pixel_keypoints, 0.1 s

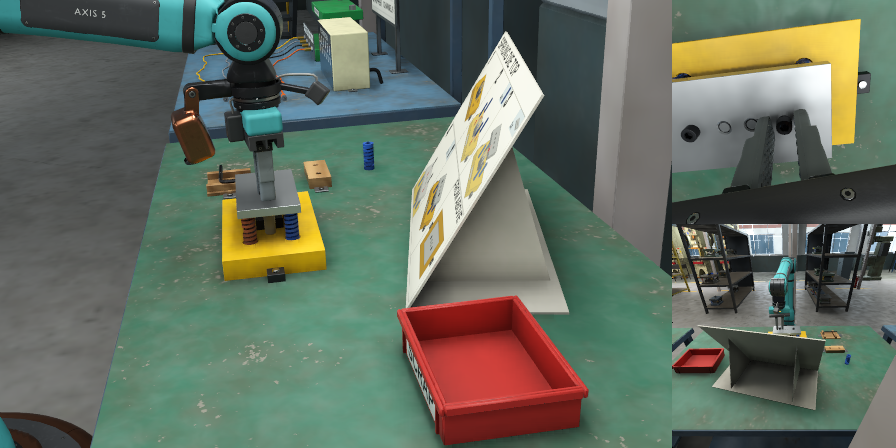R -99 -50 1095, 6 92 38, 24 36 -90, 19. Camera 465, -6 -92 -38

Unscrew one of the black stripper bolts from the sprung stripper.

R421322500426439499433452500
